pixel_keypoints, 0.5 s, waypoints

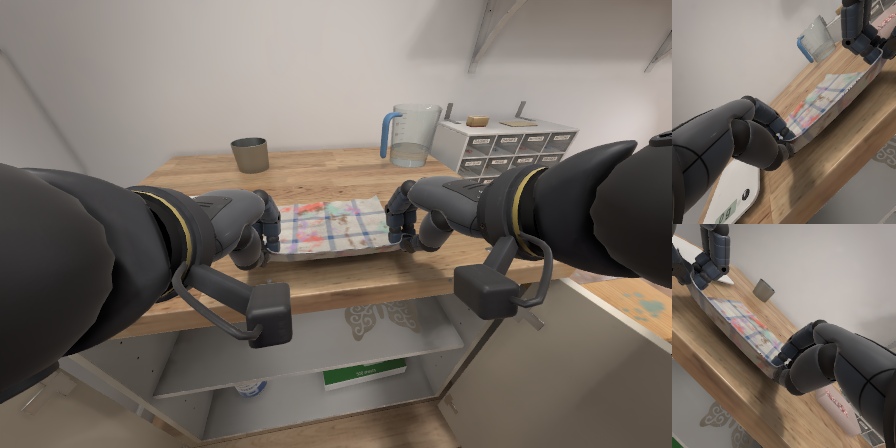R 86 18 278, -13 56 82, -32 -80 50, 0, tips 17 34 104, 26 45 106, 7 45 106. L -84 32 258, 1 55 83, -4 83 -55, 0, tips 18 -36 104, 26 -47 105, 7 -47 105. Head -9 36. Camera 236, 0 -81 -58

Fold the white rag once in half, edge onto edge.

R575284738562449562553439577t503523490i500484491m500492497 L402292786423467570429453598t501489495i500510495m500504498 E500500
